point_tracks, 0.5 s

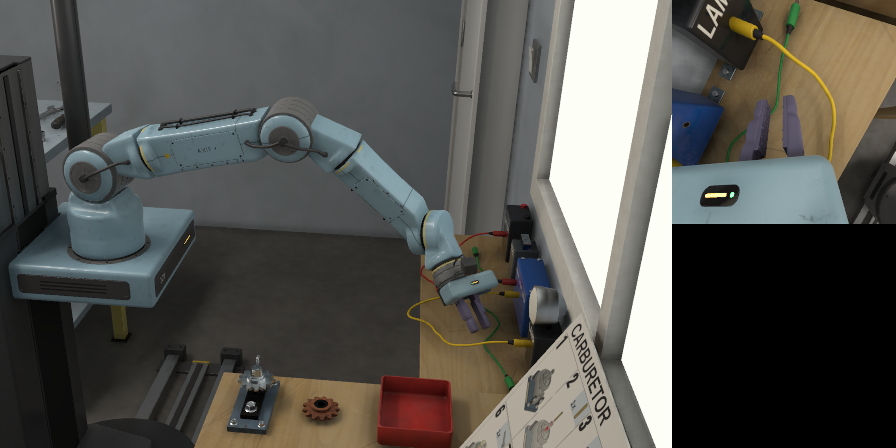R 252 183 1424, 38 86 -33, -86 20 -46, 16. Base. Camera 799, 2 -91 -42
0: (445.8, 265.5, 1.464)
1: (481.8, 321.4, 1.432)
2: (466.2, 326.6, 1.416)
base: (0.000, 0.000, 0.000)

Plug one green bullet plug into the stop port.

0: (452.8, 279.5, 1.447)
1: (489.6, 336.2, 1.416)
2: (473.9, 341.8, 1.400)
